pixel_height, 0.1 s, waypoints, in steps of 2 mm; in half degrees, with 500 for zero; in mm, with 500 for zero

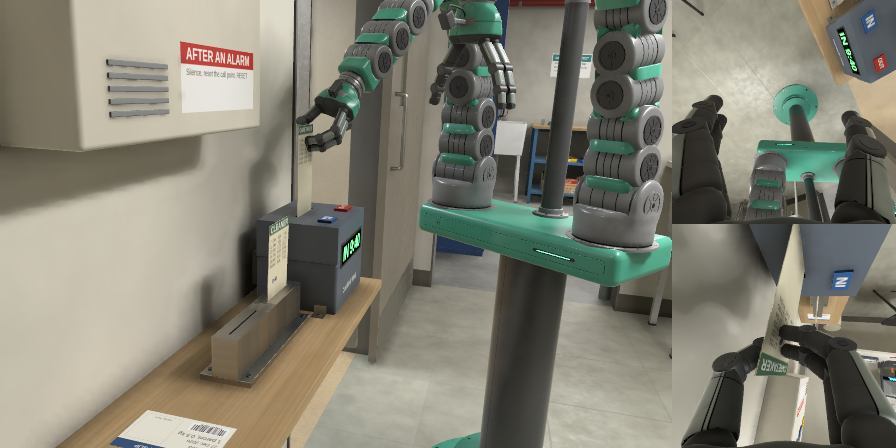R -50 106 1103, -48 68 -55, 85 22 -48, 0, tips 0 -10 146, 12 3 139, -12 3 139. L 221 8 953, 0 100 0, -60 0 80, 126, tips 0 75 145, 12 -74 147, -12 -74 147. Camera 1165, 1 24 97, 100 -4 0

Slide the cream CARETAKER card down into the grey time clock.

R307160511501500500501t500509496i500493496m500493496
